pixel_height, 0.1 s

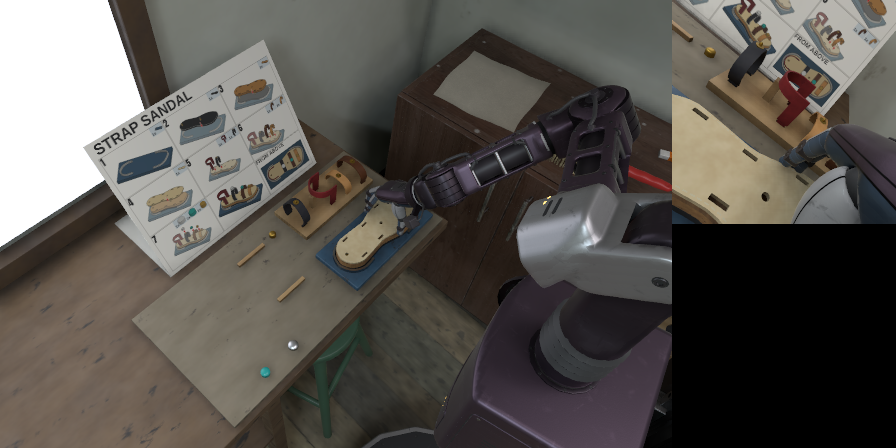R 129 903 664, -6 100 -4, -72 -2 70, 73, tips 13 -2 105, 20 82 106, 6 86 105, -9 36 47, -18 35 43. Base. Camera 960, 3 81 58, 100 -3 0

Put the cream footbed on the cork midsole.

R383220050500500500485t501522501i499493501m500487500r500500500l500500500 B500500500
